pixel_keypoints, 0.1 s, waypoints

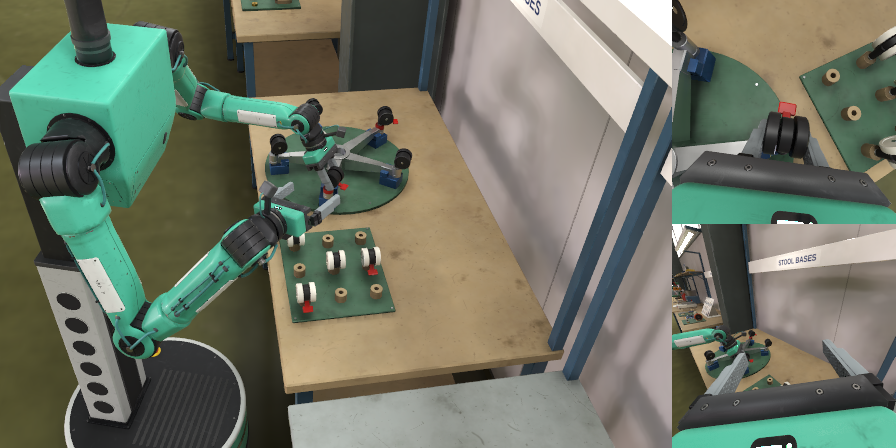R -51 -61 1423, 57 -47 67, 82 24 -52, 110. L -7 -125 2001, 40 81 43, -45 58 -68, 45. Base. Camera 1329, 3 -75 -66

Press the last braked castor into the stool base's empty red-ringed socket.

R439495500450445500500465500 L480387503493445506501432501 B500500500
